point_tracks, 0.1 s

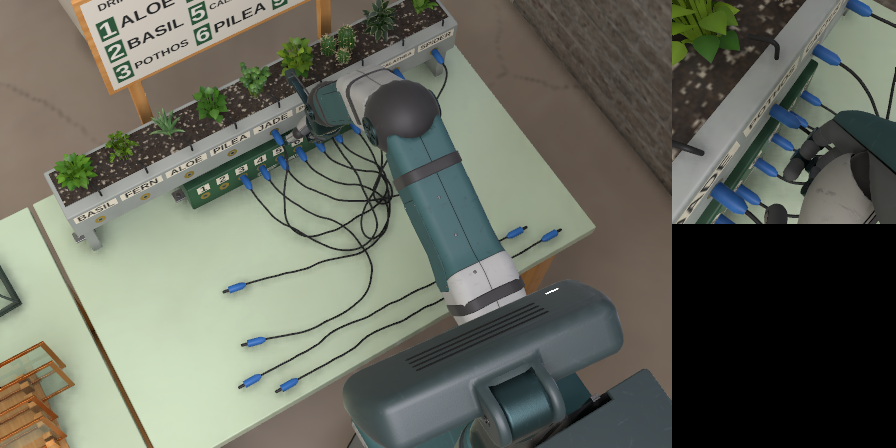R -73 -158 1769, -64 37 68, 66 -18 73, 14, tips 17 26 106, 18 68 107, 7 44 68. Base. Camera 1684, -1 -42 -91
0: (337.0, 111.7, 1.688)
1: (290.4, 140.9, 1.757)
2: (302.8, 138.9, 1.782)
3: (0.017, 0.026, 0.106)
4: (0.018, 0.068, 0.107)
5: (0.007, 0.044, 0.068)
base: (0.000, 0.000, 0.000)

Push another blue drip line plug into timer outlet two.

0: (365.2, 109.6, 1.660)
1: (322.1, 146.2, 1.731)
2: (332.4, 139.8, 1.756)
4: (0.018, 0.067, 0.107)
5: (0.007, 0.043, 0.074)
